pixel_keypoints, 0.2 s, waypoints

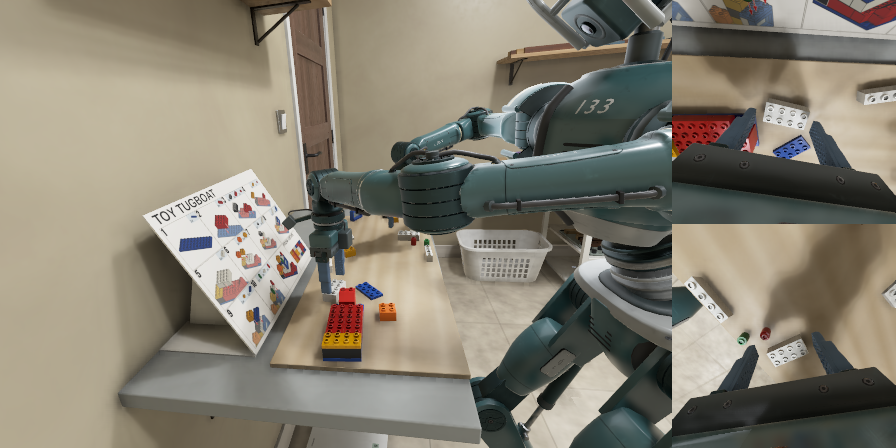R 203 3 985, 7 94 32, -87 -10 48, 76. L -6 119 734, 8 95 31, 34 -31 89, 76. Base. Camera 401, -7 -94 -32

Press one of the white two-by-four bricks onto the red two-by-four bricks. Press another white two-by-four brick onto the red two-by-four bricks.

R570442526587501533554499517 L492503499504566499489596499 B500500500
